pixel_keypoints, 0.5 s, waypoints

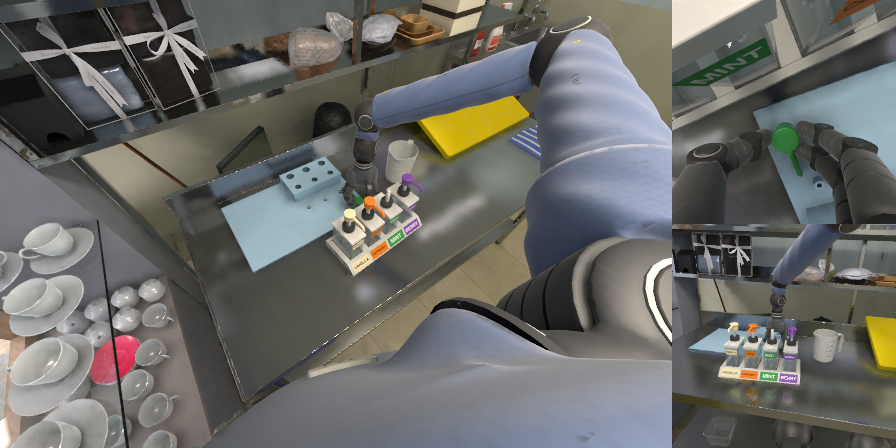R 94 -96 1025, 0 59 81, -98 14 -10, 28, tips 0 -26 176, 15 24 178, -15 24 178. Head -24 53. Camera 806, 0 -59 -80

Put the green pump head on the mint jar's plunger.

R527409440528445445520447446t500506498i500496499m500495499 E501497
